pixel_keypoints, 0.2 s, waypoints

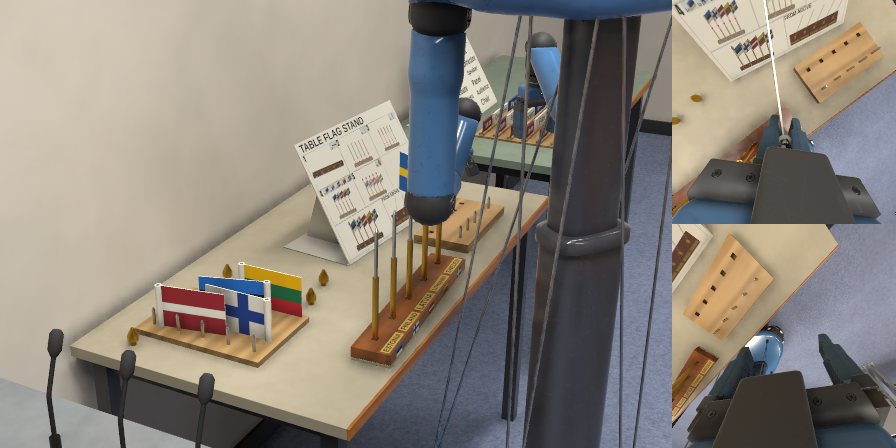R 521 -246 2624, 1 91 40, 89 -19 41, 94. L 245 -102 2366, -16 62 77, 95 -10 28, 17. Base. Camera 1865, -1 -92 -40

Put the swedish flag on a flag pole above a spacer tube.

R699293500 L614383500612432501591436500 B500500500
